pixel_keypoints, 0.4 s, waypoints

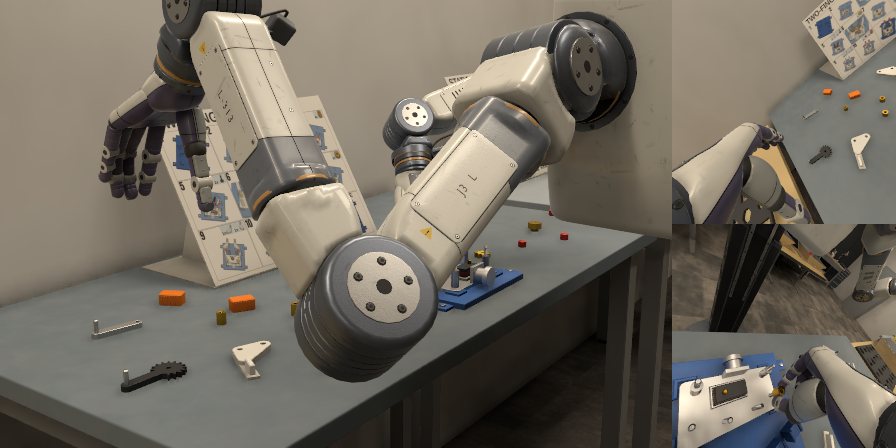R 146 57 1357, 1 97 24, 12 24 -96, 2, tips 15 34 125, 16 59 126, 6 44 70, -10 41 62, -21 40 56. L -175 -33 936, 2 97 24, 72 15 -68, 96, tips 15 12 123, 21 -106 124, 4 -106 125, -13 -107 122, -28 -104 102. Base. Camera 1233, -2 -97 -24

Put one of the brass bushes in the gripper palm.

R594455503591566501595571504t500504499i500497499m500500500r500500500l500500500 L328282500 B500500500
